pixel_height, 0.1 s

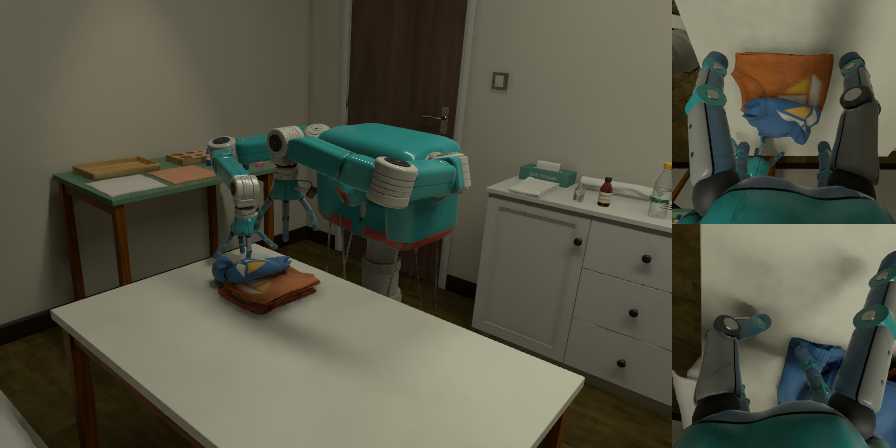R -256 631 1504, -3 100 7, 40 8 -91, 40, tips 0 -27 123, 96 0 109, 0 26 123, -90 0 114. L -110 452 1261, 0 100 0, 7 0 -100, 126, tips 0 72 124, 73 0 123, 0 -73 123, -73 0 123. Base. Camera 655, 1 33 94, 100 -3 0

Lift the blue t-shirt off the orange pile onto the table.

R244251032500500500501t500500500i501500500m500500500r496500496 Li500500500m500500500r500500500
